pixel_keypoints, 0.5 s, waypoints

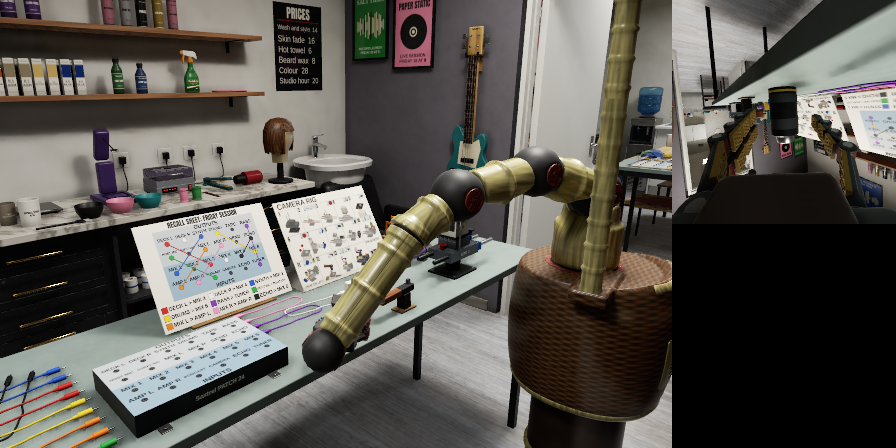R 25 245 1224, 18 0 98, -98 -6 18, 84. Base. Camera 629, -1 -96 -27

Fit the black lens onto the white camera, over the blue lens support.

R507652564534639558495635557 B500500500
